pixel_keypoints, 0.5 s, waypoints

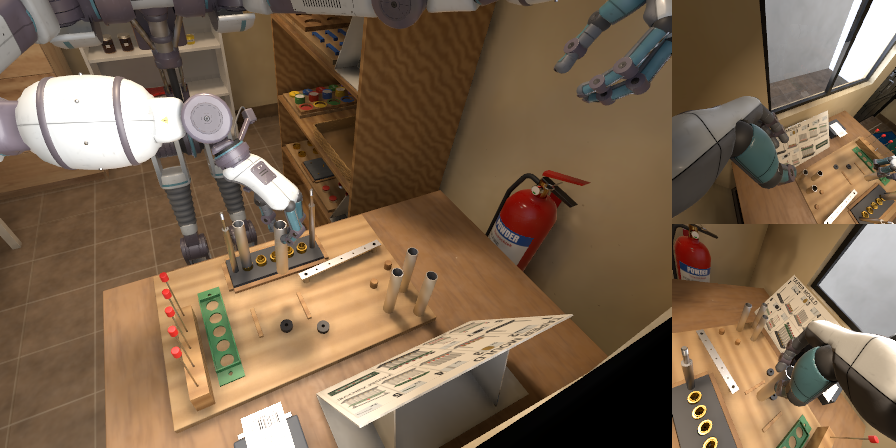R -115 9 751, -3 71 71, 86 38 -35, 16, tips 22 41 152, 33 74 154, 8 79 154. L 362 -222 538, -56 55 61, -20 -81 55, 42, tips 22 -27 153, 30 -89 155, 6 -89 154. Base. Camera 807, 4 -71 -71

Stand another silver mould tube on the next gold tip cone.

R416437601421496588426503592t502526490i498489496m500484493 L833162499729256501755296497t500500500i500501500m500499501 B500500500
